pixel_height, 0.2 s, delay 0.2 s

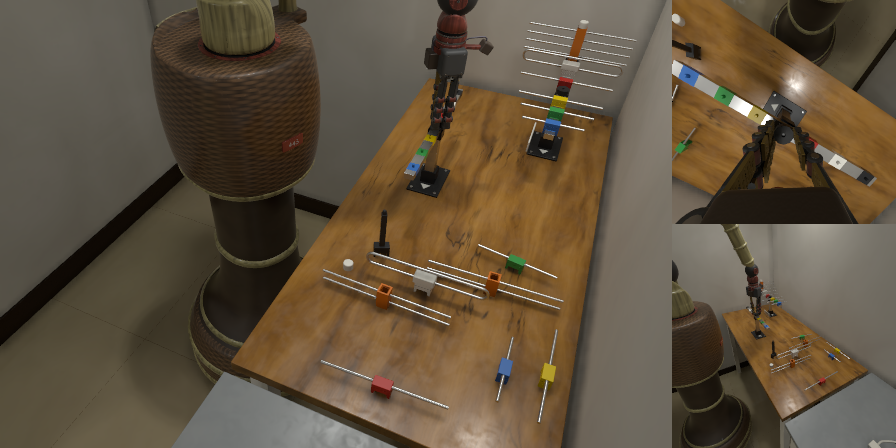R 239 663 1080, -1 100 0, -16 0 99, 29. Base. Camera 851, 0 68 73, 100 0 0

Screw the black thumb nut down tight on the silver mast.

R437116187500500500515 B500500500
